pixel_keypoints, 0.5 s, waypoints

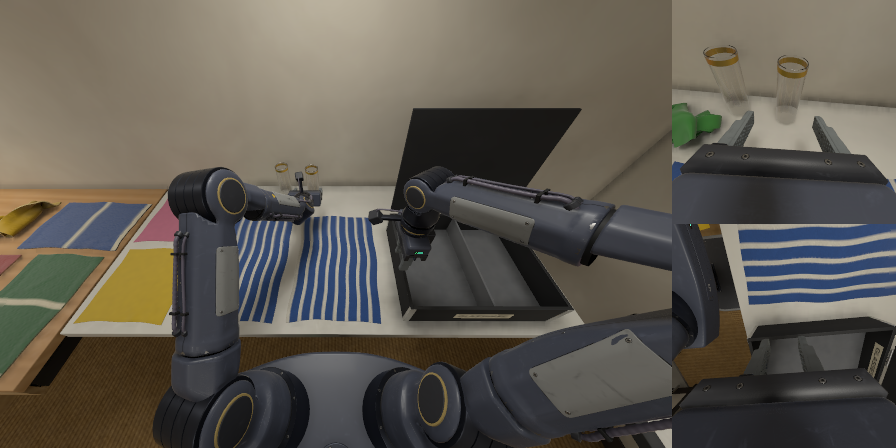R 167 85 568, 0 66 75, 0 -75 66, 40. L -109 -128 875, 0 -39 92, 100 0 0, 85. Base. Head 0 49. Camera 687, 0 -66 -75

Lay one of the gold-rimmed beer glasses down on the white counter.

L473449628489438612464438612 B500500500 E499500
